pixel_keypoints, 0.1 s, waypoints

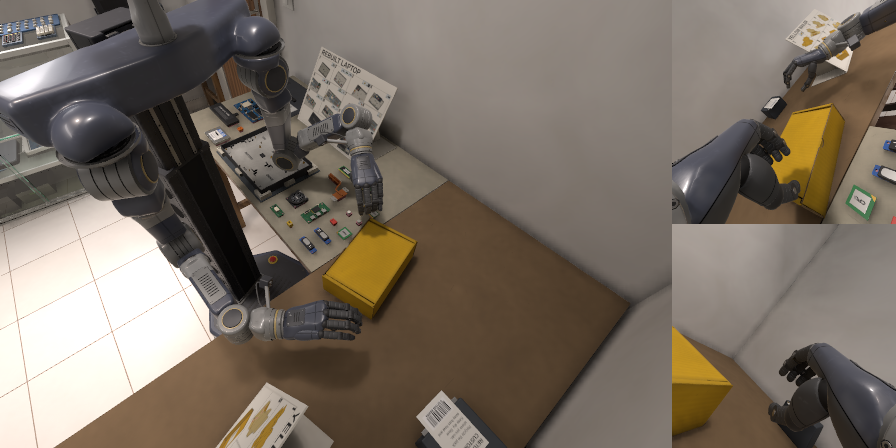R 26 216 697, 83 36 43, 56 -52 -64, 40, tips 15 22 125, 21 78 126, 4 77 125, -13 77 121, -28 73 109. L 70 -50 876, 9 82 56, -11 -55 83, 36, tips 15 -20 124, 21 -71 126, 4 -70 125, -12 -71 121, -28 -90 109. Base. Camera 805, -2 -62 -78

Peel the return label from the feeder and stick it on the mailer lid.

R490647477531686449545682450t500504499i500491499m500492500r500493500l500498500 L543416465539464476539478494t500494500i500510500m500508500r500506500l500500500 B500500499
